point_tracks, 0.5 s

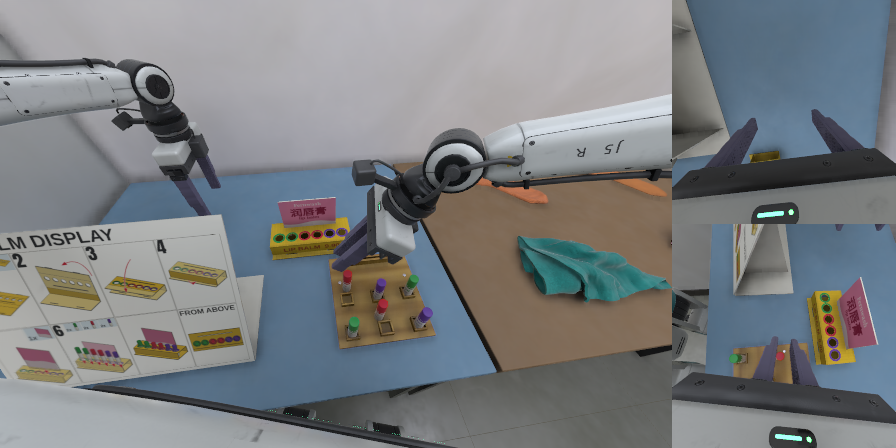R 9 66 437, -50 54 68, 9 -74 66, 23. L -322 -66 571, -1 66 75, -13 -75 65, 102. Base. Head 8 48. Camera 499, 0 -67 -74
0: (378.3, 223.6, 0.356)
1: (338.9, 266.5, 0.423)
2: (340.6, 248.0, 0.451)
10: (185.6, 155.2, 0.481)
11: (214.1, 182.0, 0.611)
12: (202.8, 214.1, 0.532)
base: (0.000, 0.000, 0.000)
head: (0.141, 0.838)

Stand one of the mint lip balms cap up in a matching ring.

0: (401.5, 287.7, 0.305)
1: (352.0, 325.0, 0.372)
2: (353.7, 298.6, 0.402)
head: (0.139, 0.836)
